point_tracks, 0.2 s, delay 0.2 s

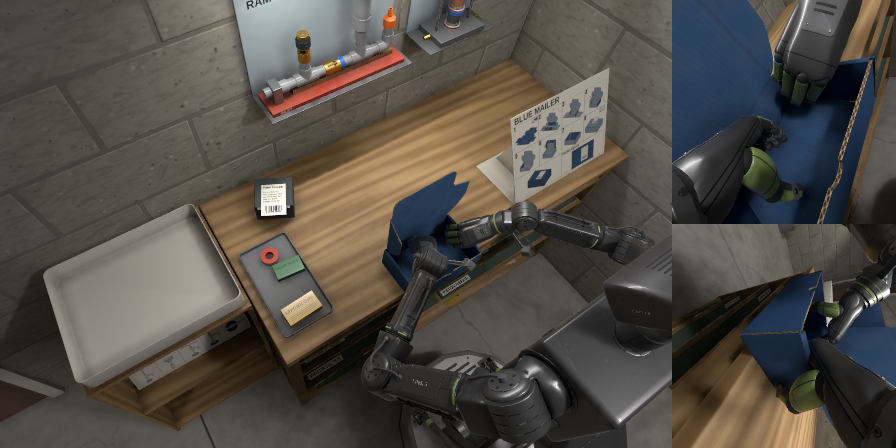R 369 38 1362, -31 -2 95, -84 47 -26, 5, tips 16 40 121, 20 59 123, 5 60 123, -12 62 122, -27 64 109. L 263 108 1327, 0 50 86, -9 86 -50, 65, tips 14 -3 124, 21 -84 125, 4 -83 125, -13 -85 122, -27 -88 109. Base. Camera 1990, 0 -51 -86
0: (479.3, 237.4, 1.248)
1: (458.3, 233.4, 1.365)
2: (452.1, 237.2, 1.359)
3: (0.016, 0.040, 0.121)
4: (0.020, 0.059, 0.123)
5: (0.005, 0.060, 0.123)
6: (-0.012, 0.062, 0.122)
7: (-0.027, 0.064, 0.109)
10: (430.3, 240.4, 1.224)
11: (422.9, 272.3, 1.306)
12: (422.8, 246.6, 1.349)
13: (0.014, -0.003, 0.124)
14: (0.021, -0.084, 0.125)
15: (0.004, -0.083, 0.125)
16: (-0.013, -0.085, 0.122)
17: (-0.027, -0.088, 0.109)
base: (0.000, 0.000, 0.000)

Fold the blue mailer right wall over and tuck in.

0: (479.4, 236.5, 1.245)
1: (457.7, 233.2, 1.362)
2: (452.6, 236.3, 1.356)
3: (0.017, 0.064, 0.110)
4: (0.020, 0.044, 0.118)
5: (0.005, 0.052, 0.121)
6: (-0.012, 0.056, 0.120)
7: (-0.027, 0.058, 0.109)
10: (428.2, 245.3, 1.241)
11: (421.1, 274.7, 1.326)
12: (420.9, 253.7, 1.362)
13: (0.015, -0.013, 0.124)
14: (0.021, -0.082, 0.125)
15: (0.004, -0.084, 0.125)
16: (-0.013, -0.087, 0.121)
base: (0.000, 0.000, 0.001)
